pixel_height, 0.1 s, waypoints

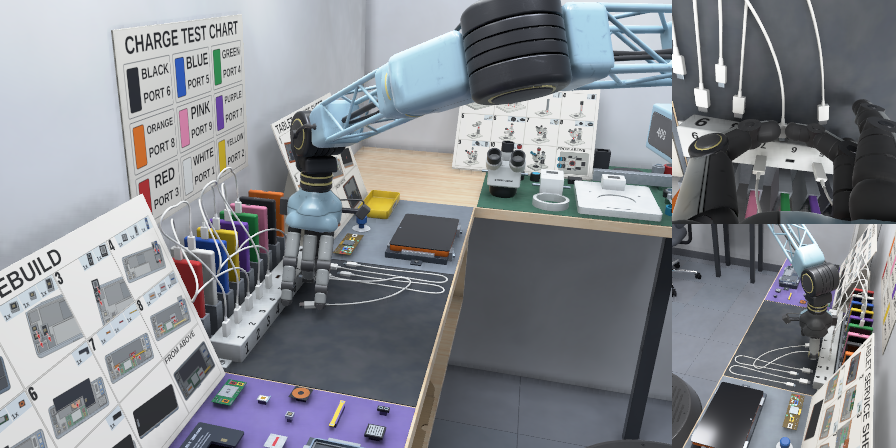R -43 538 1125, -5 100 -3, -11 -4 -99, 5, tips 0 -16 158, 30 98 176, 0 11 160, -30 97 176. Base. Camera 574, 0 36 93, 100 -1 0

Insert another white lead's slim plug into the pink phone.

R315268051499499501495t500504497i500500500m500492496r500500500 B500500500
